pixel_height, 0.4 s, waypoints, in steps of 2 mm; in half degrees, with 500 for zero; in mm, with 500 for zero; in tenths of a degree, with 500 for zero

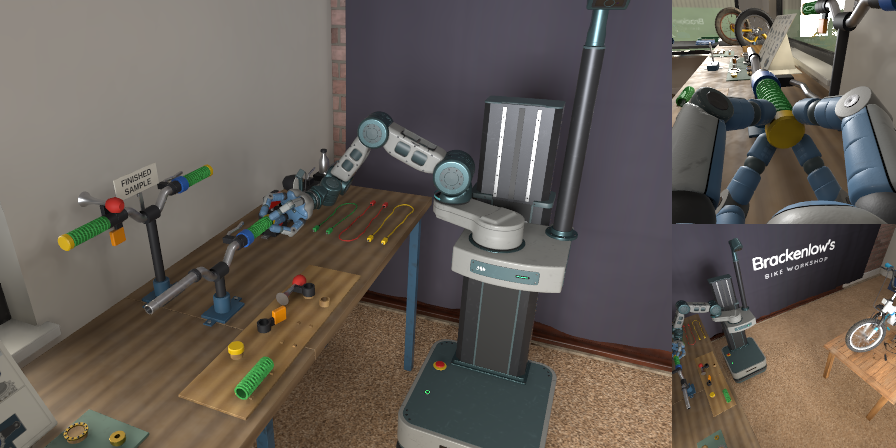R -193 621 1369, -62 1 -79, -56 70 44, 28, tips 0 -23 156, 24 0 156, 0 24 156, -23 0 156. Base. Camera 1570, -1 42 91, 100 2 0

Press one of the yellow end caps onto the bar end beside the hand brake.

R269219475500498499486t500525486i463500476m500463476r537500475 B501500502
